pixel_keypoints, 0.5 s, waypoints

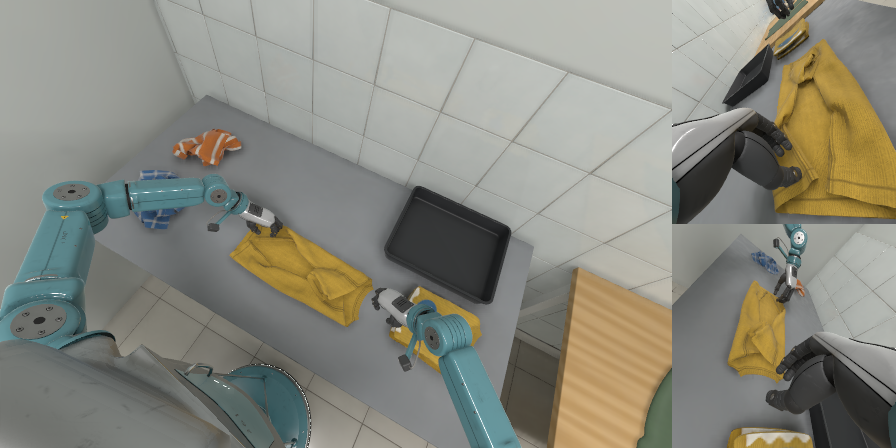R 123 226 776, -7 47 88, -55 -76 36, 27, tips 16 25 124, 21 68 126, 4 68 125. L -222 26 960, -7 47 88, -100 -8 -4, 28, tips 15 -25 125, 21 -68 125, 3 -69 126. Base. Camera 1692, 7 -47 -88

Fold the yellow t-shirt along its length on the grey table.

R558613500554645498541617502t500499500i500500500m500500500 L425485524422512522438514522t500500500i500500500m500500500 B500500500
